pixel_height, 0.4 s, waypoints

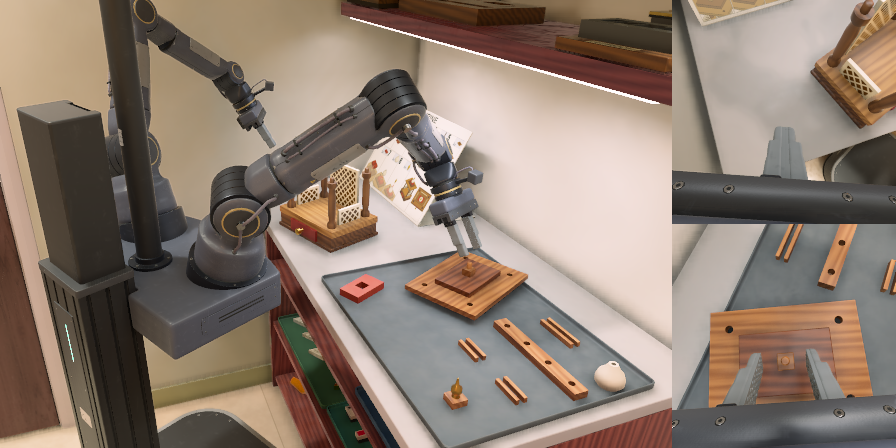R 301 597 1162, 38 85 -35, -68 0 -73, 45. L -185 520 1666, 50 86 2, -4 4 -100, 0. Base. Camera 707, 0 42 91, 100 -1 0

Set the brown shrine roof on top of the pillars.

R466266060500500500500 L270142187
